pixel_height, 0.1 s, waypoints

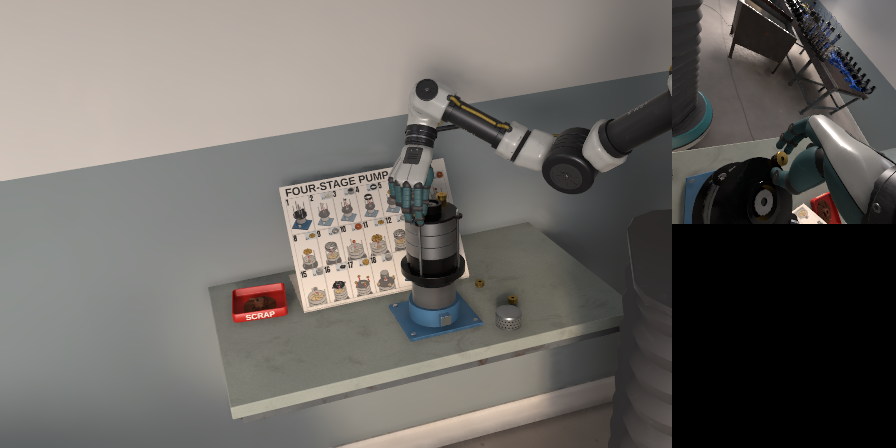R 116 599 1288, 0 100 0, -44 0 -90, 28, tips 15 25 124, 24 68 125, 6 68 125, -10 40 66, -22 39 59. Base. Camera 880, -4 43 90, 100 9 0

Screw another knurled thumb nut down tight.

R418214281500501500486t500507500i499492500m500492500r500500500l500500500 B500500500
